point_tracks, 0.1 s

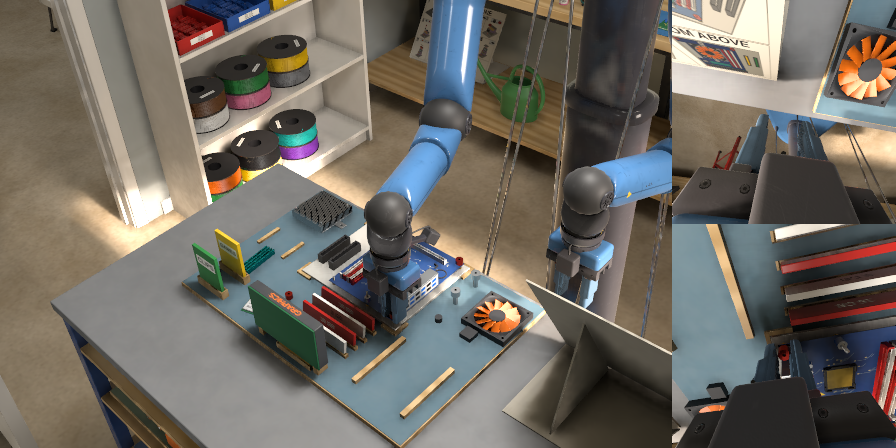R 104 157 1456, 8 78 62, -70 -40 59, 17. L 412 120 1396, 9 77 63, -71 -40 58, 38. Base. Camera 1088, -9 -77 -63
0: (389.9, 260.5, 1.381)
1: (400.5, 315.0, 1.445)
2: (385.2, 305.5, 1.467)
10: (580.0, 239.8, 1.321)
11: (558.4, 285.0, 1.413)
12: (587.7, 299.9, 1.380)
base: (0.000, 0.000, 0.000)

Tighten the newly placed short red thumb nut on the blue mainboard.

0: (384.0, 261.4, 1.379)
1: (395.0, 315.9, 1.443)
2: (379.8, 306.4, 1.465)
10: (580.5, 240.0, 1.321)
11: (558.8, 285.1, 1.413)
12: (588.1, 300.0, 1.379)
base: (0.000, 0.000, 0.001)
